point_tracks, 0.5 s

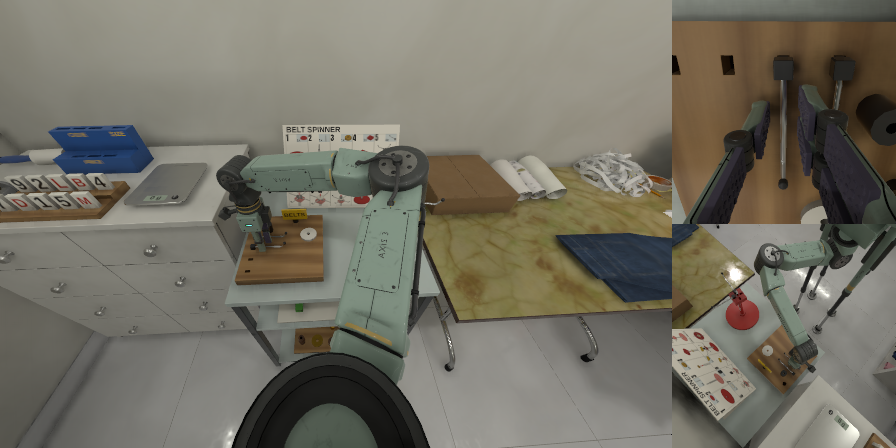R -227 58 693, 0 70 71, -5 -71 70, 22. Base. Head -3 45. Camera 586, 0 -70 -71
0: (251.4, 213.3, 0.608)
1: (260.5, 247.1, 0.678)
2: (262.9, 236.6, 0.708)
base: (0.000, 0.000, 0.000)
head: (-0.050, 0.792)

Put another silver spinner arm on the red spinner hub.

0: (252.0, 215.0, 0.612)
1: (261.6, 245.5, 0.690)
2: (262.8, 240.5, 0.704)
head: (-0.049, 0.792)
